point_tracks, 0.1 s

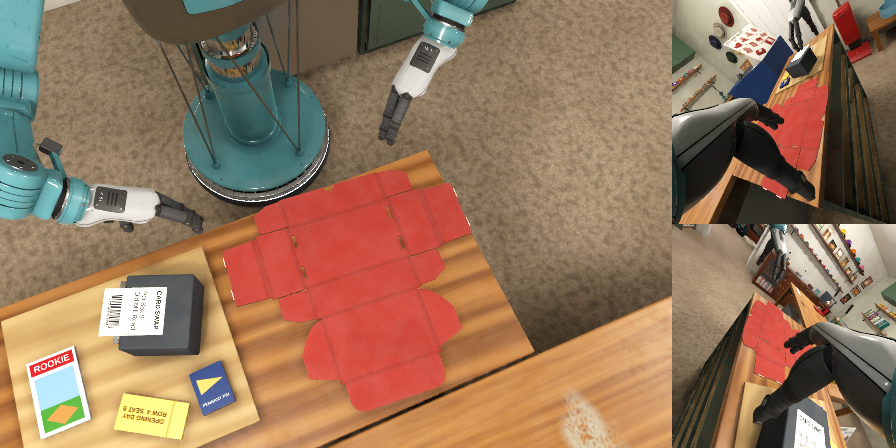R -275 1 856, 19 36 91, 98 -7 -17, 96, tips 15 -12 123, 21 106 124, 4 106 125. L 112 -190 928, -8 50 86, 49 -73 47, 96, tips 15 12 123, 21 -106 124, 4 -106 125. Base. Camera 930, -1 -37 -93
0: (119.1, 191.8, 0.746)
1: (127.3, 225.8, 0.866)
2: (195.3, 221.0, 0.846)
3: (0.015, -0.012, 0.123)
4: (0.021, 0.106, 0.124)
5: (0.004, 0.106, 0.125)
10: (415.1, 58.8, 0.825)
11: (414.8, 91.4, 0.956)
12: (385.3, 134.3, 0.901)
13: (0.015, 0.012, 0.123)
14: (0.021, -0.106, 0.124)
15: (0.004, -0.106, 0.125)
base: (0.000, 0.000, 0.000)

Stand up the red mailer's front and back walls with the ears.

0: (120.6, 192.8, 0.747)
1: (128.4, 226.5, 0.866)
2: (196.4, 221.8, 0.846)
10: (416.2, 60.0, 0.826)
11: (415.7, 92.3, 0.956)
12: (386.3, 135.3, 0.902)
base: (0.021, 0.017, -0.020)
